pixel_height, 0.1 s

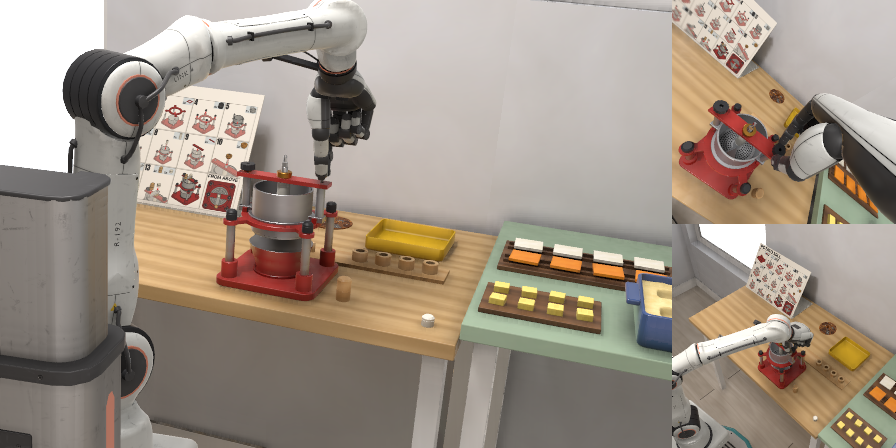R 8 366 1514, 0 100 0, 16 0 99, 10, tips 21 43 177, 22 86 178, 10 64 89, -14 61 79, -31 60 72. Base. Camera 596, 2 30 95, 100 -8 0

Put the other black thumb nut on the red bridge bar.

R322167224500500500490t501509497i501490497m500499501r500500499l501500500
